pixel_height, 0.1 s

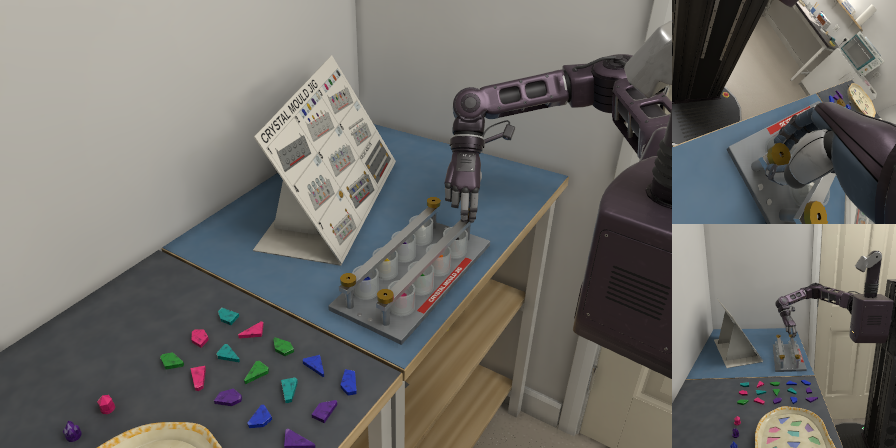R 218 683 1011, 0 100 -1, -22 -1 -97, 24, tips 12 21 104, 20 57 105, 5 58 105, -8 34 55, -18 33 50. Base. Camera 759, -3 57 82, 100 6 0

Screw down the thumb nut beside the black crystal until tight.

R468211076500500500483t501513496i500493498m500494498r500500500l501500499 B500500500
